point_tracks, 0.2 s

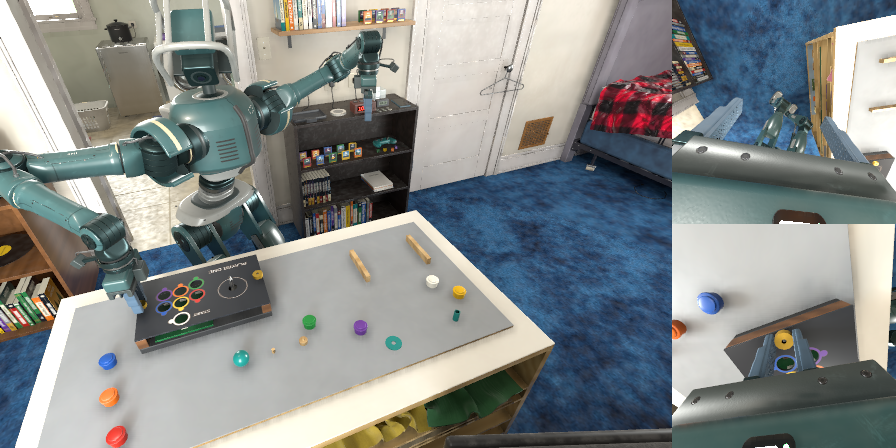R -463 186 847, 3 81 58, -22 -56 80, 25. L 105 -378 1206, 2 81 58, -3 58 -81, 110. Base. Camera 1573, -2 -81 -58
0: (119.0, 263.9, 0.777)
1: (136.2, 309.2, 0.829)
2: (140.2, 295.2, 0.865)
10: (367.3, 72.2, 1.136)
11: (367.0, 116.7, 1.153)
12: (365.5, 104.0, 1.259)
base: (0.000, 0.000, 0.000)

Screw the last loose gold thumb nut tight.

0: (118.9, 263.9, 0.777)
1: (137.3, 305.2, 0.839)
2: (139.1, 298.9, 0.855)
10: (367.3, 72.3, 1.137)
11: (367.1, 116.8, 1.154)
12: (365.6, 104.0, 1.259)
